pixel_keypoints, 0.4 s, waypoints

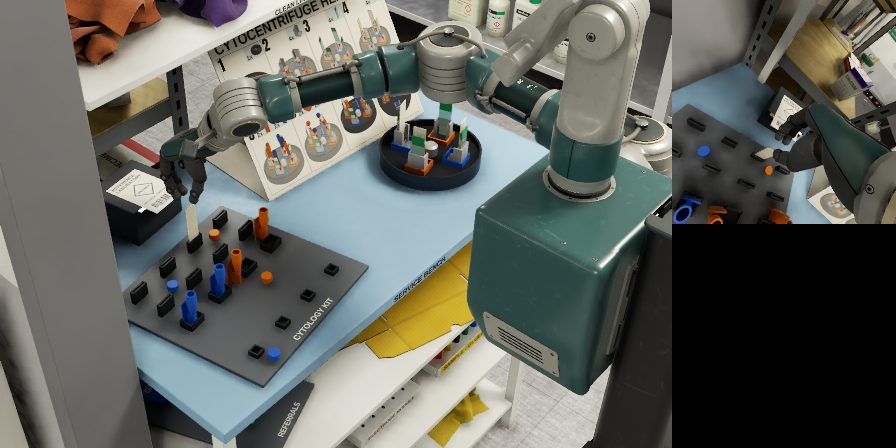R -244 -50 1600, -3 77 64, -85 -36 39, 12, tips 15 33 125, 24 60 126, 7 60 125, -10 40 66, -21 39 60. Base. Camera 1113, 0 -77 -64

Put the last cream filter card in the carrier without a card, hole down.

R346367503360463503342452504t500500500i500501500m500500500r500500500l500500500 B500500500
